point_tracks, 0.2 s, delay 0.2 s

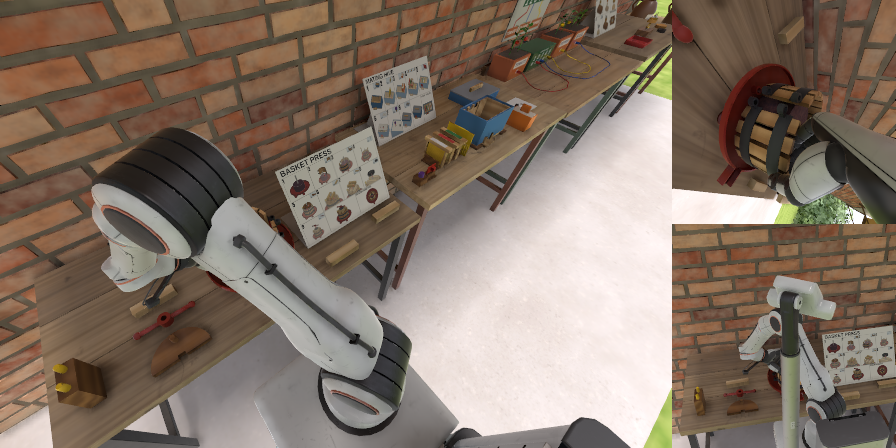R -250 101 819, 82 28 50, -30 -54 79, 6, tips 27 47 177, 33 76 176, 8 72 174, -14 61 79, -31 59 72. Base. Camera 862, 0 -63 -77
0: (204.6, 248.3, 0.759)
1: (248.5, 260.8, 0.809)
2: (248.0, 255.1, 0.829)
3: (0.027, 0.047, 0.177)
4: (0.033, 0.076, 0.176)
5: (0.008, 0.072, 0.174)
6: (-0.014, 0.061, 0.079)
7: (-0.031, 0.059, 0.072)
base: (0.000, 0.000, 0.000)

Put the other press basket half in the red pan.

0: (204.1, 246.1, 0.777)
1: (247.5, 257.8, 0.824)
2: (247.2, 253.9, 0.840)
3: (0.027, 0.079, 0.166)
4: (0.031, 0.065, 0.172)
5: (0.008, 0.064, 0.170)
7: (-0.030, 0.059, 0.073)
